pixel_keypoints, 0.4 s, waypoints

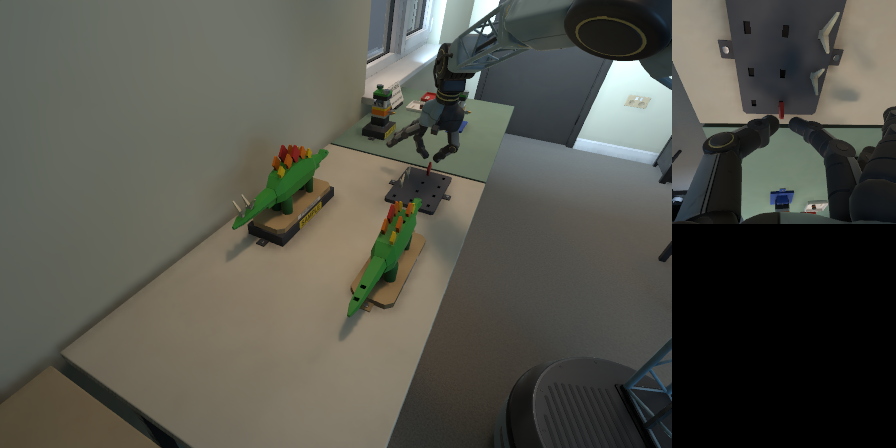R 289 -212 1071, -2 67 75, -89 -35 29, 12, tips 0 -19 176, 30 124 157, 0 17 178, -30 122 159. Base. Camera 569, 2 -79 -61

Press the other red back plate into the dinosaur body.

R605342506598395507591392504t500500500i500499501m500500500r500504496 B500500500
